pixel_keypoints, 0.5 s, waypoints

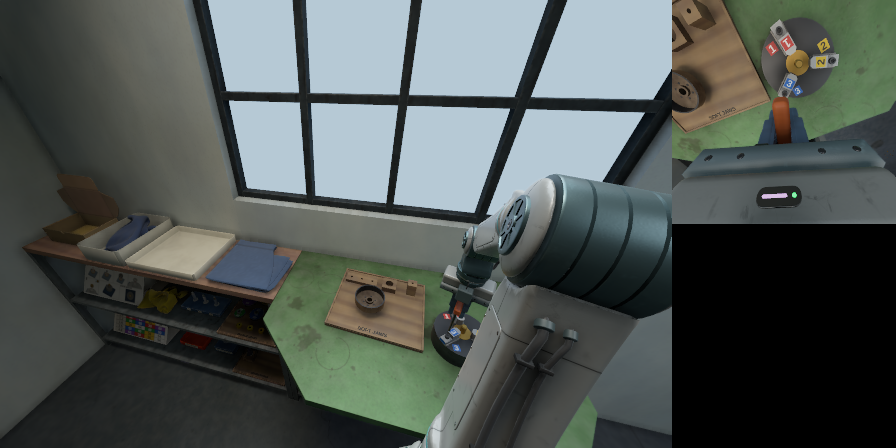R 323 231 652, 0 84 54, 82 31 -48, 15. Base. Camera 736, 0 -85 -53

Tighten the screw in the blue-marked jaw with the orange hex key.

R631583508614628502622633514 B500500500
